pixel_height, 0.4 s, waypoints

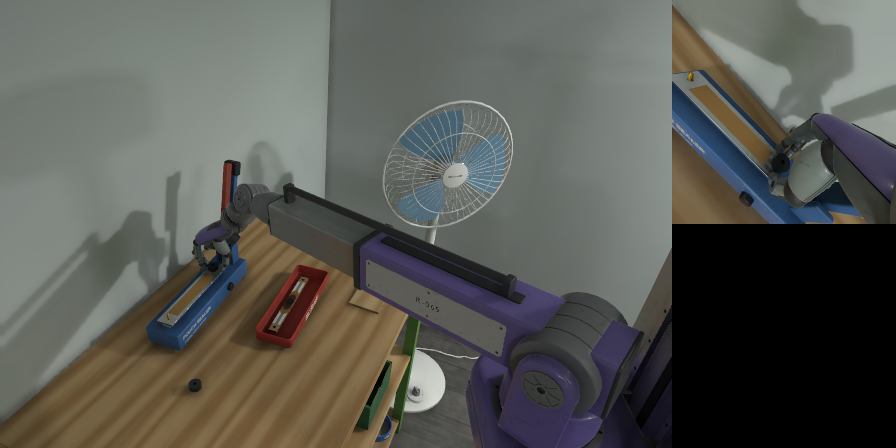R -273 779 963, 1 100 1, -98 1 21, 29, tips 15 26 121, 24 70 123, 6 69 122, -8 30 76, -18 31 68. Base. Camera 860, 2 56 83, 100 -4 0

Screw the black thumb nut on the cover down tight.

R212264083499447502499t500500500i500500500m500500500r500501502l500501502 B500500500
